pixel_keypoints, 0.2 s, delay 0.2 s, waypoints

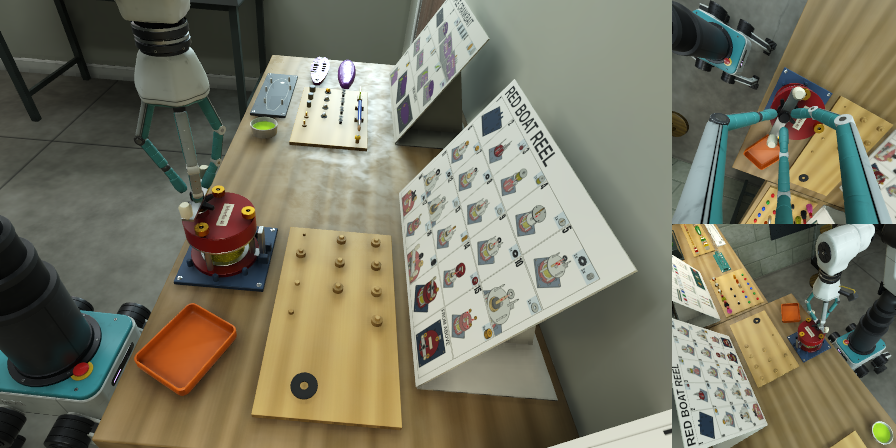R -210 -55 605, -7 73 68, 99 12 -4, 25, tips 0 -19 199, 16 10 200, -17 9 199. Base. Camera 530, 6 -73 -68

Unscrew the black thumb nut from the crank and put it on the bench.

R344343510356439528363461489t500500500i500500500m500500500 B500500500
